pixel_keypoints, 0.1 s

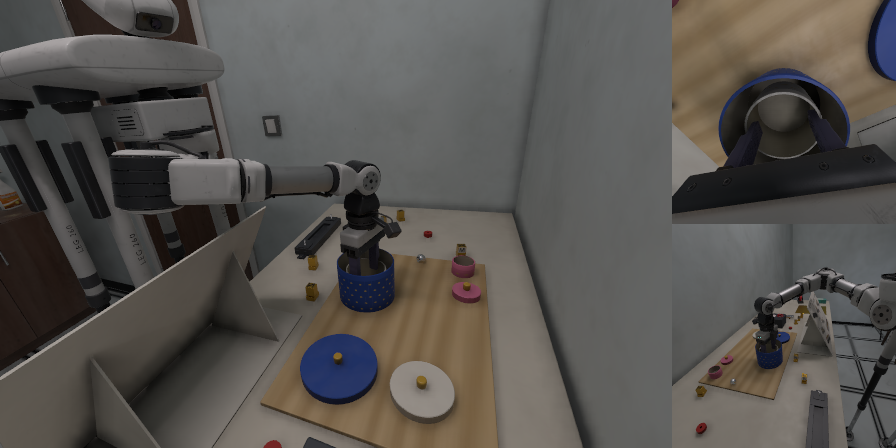R 68 110 699, 9 91 41, -60 38 -71, 65. Base. Camera 461, -9 -91 -40

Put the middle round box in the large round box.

R526500500538557503517585496 B500500500
